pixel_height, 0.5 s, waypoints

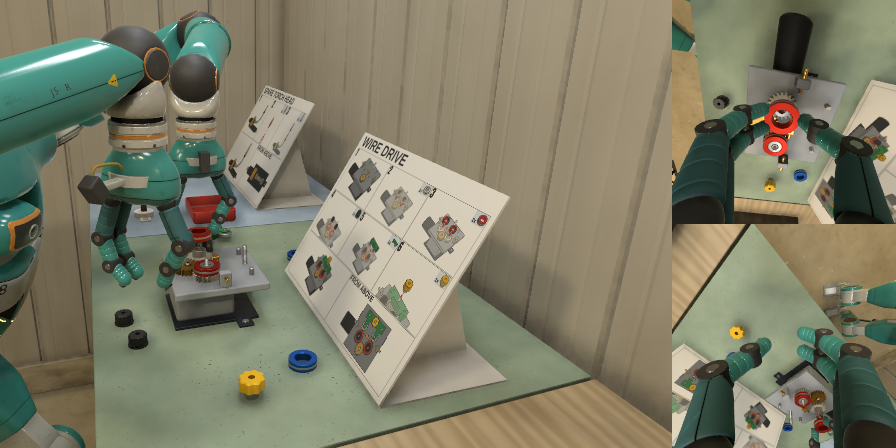R -207 277 592, -1 100 -1, -96 0 29, 28, tips 0 -23 146, 12 22 147, -12 22 147. L -207 315 852, -1 100 1, 86 0 51, 30, tips 0 24 146, 12 -24 147, -12 -23 147. Base. Camera 444, 1 33 94, 100 -4 0

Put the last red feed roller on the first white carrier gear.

R146271167500500500501t500499500i500500500m500501500 L200229124499500501485t500488496i500511497m500509498 B500500500
